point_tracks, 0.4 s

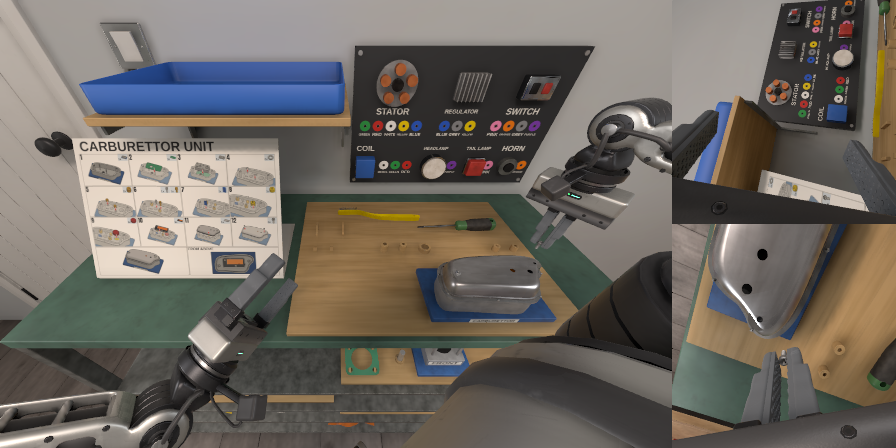R 390 28 456, 1 76 65, -60 -51 62, 8. L -80 80 362, 60 -71 38, 0 47 88, 110. Base. Head -33 40. Camera 448, 0 -77 -64
0: (584.0, 182.3, 0.378)
1: (550.7, 242.0, 0.447)
2: (534.0, 233.8, 0.465)
10: (218.9, 349.1, 0.317)
11: (288.7, 287.0, 0.419)
12: (271.4, 262.5, 0.305)
base: (0.000, 0.000, 0.000)
head: (-0.575, 0.698)

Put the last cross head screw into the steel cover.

0: (589.2, 190.5, 0.358)
1: (551.8, 248.1, 0.434)
2: (536.2, 246.4, 0.437)
10: (218.8, 349.0, 0.317)
11: (288.7, 286.8, 0.419)
12: (271.4, 262.4, 0.304)
